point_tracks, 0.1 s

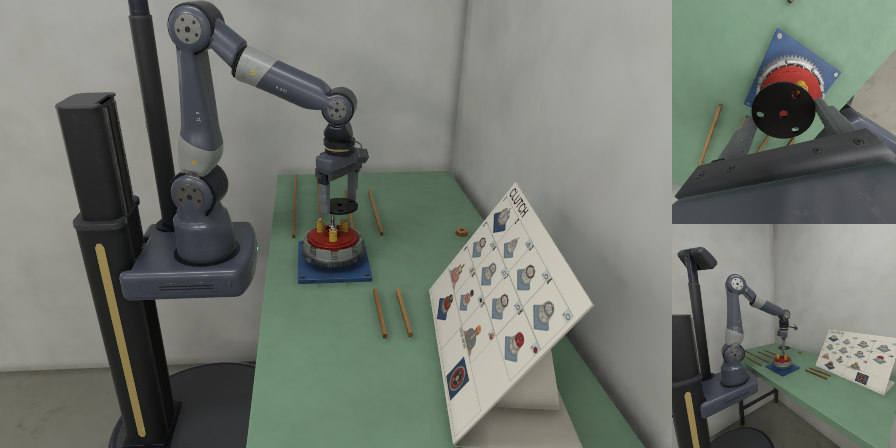R 7 -51 1225, 0 90 44, -64 34 -69, 86. Base. Camera 653, 0 -90 -44
0: (338.3, 151.4, 1.172)
1: (352.0, 194.1, 1.261)
2: (323.0, 208.3, 1.188)
base: (0.000, 0.000, 0.000)

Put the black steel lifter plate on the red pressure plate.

0: (332.5, 153.4, 1.173)
1: (344.6, 197.4, 1.256)
2: (318.9, 208.8, 1.196)
